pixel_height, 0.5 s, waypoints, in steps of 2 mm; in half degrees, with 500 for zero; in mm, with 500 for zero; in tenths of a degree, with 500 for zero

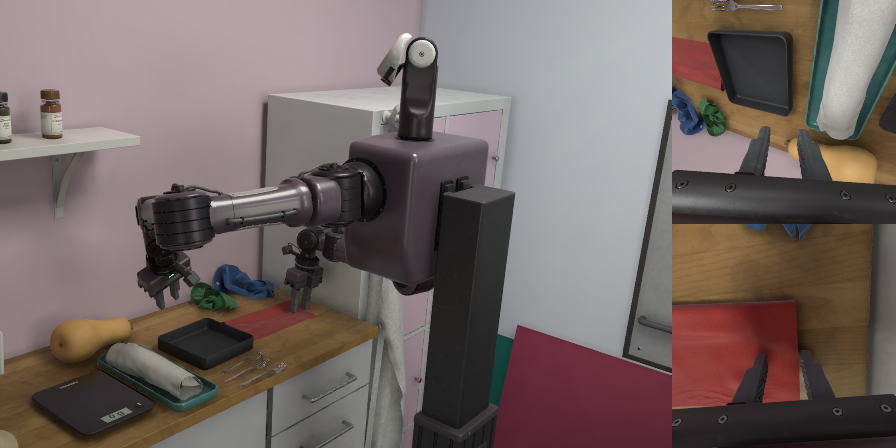R -59 813 1960, -12 99 2, 64 6 77, 35. L -345 642 1555, -5 85 52, -65 37 -66, 29. Base. Camera 1708, 2 27 96, 100 -6 0

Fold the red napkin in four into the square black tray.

R297307446499499501490 L167298533 B500500500
